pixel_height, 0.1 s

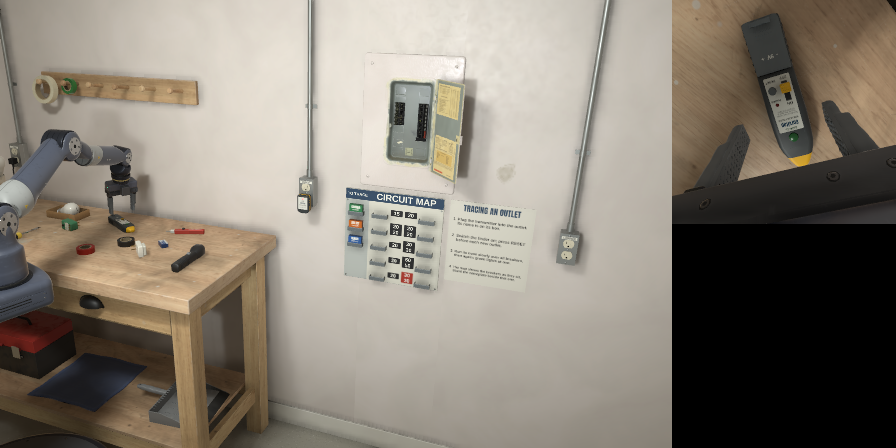R -825 723 2157, -12 98 14, 74 0 67, 75. Base. Camera 806, 1 34 94, 100 -2 0

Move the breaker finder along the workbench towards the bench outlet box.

R121208081500500500500 B500500500
